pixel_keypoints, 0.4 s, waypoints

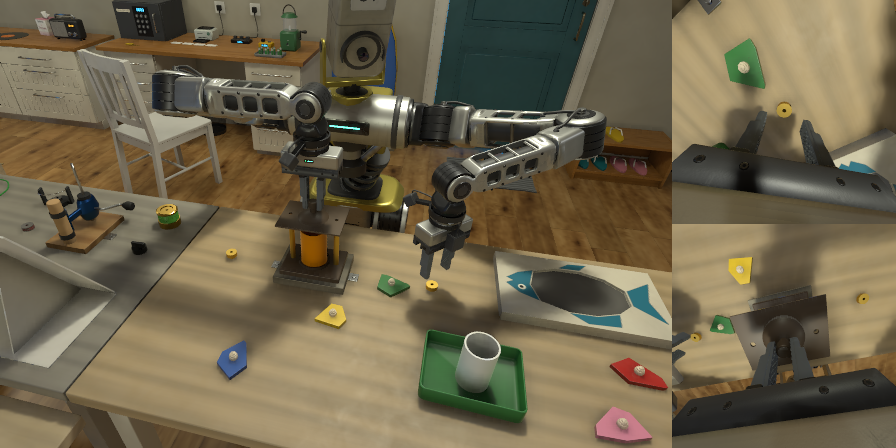R -47 -44 872, -1 81 58, -97 -14 17, 19. L 211 92 899, -2 81 58, 85 -30 44, 47. Base. Camera 659, 1 -81 -58

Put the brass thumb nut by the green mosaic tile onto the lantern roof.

R475396509482476510471474507 L605508516605568512587583518 B500500500
